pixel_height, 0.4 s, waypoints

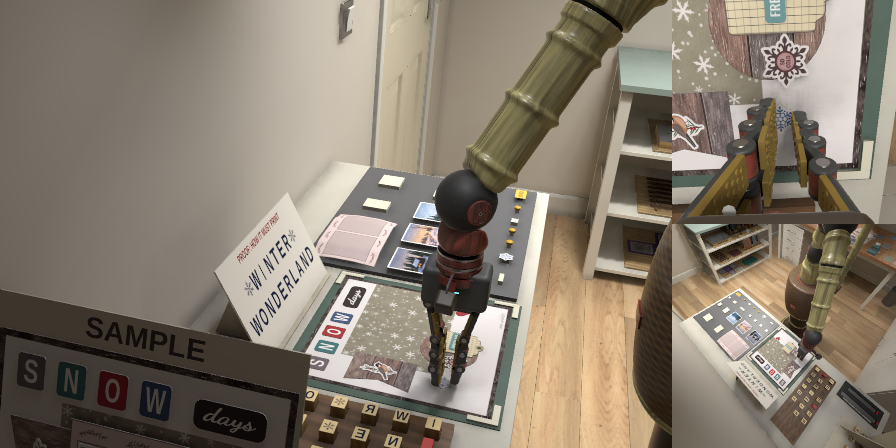R 192 700 910, 1 100 0, 95 -1 -30, 13. Base. Camera 729, 2 45 89, 100 -4 0

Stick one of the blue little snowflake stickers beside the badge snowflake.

R450373022500500497496 B500500500
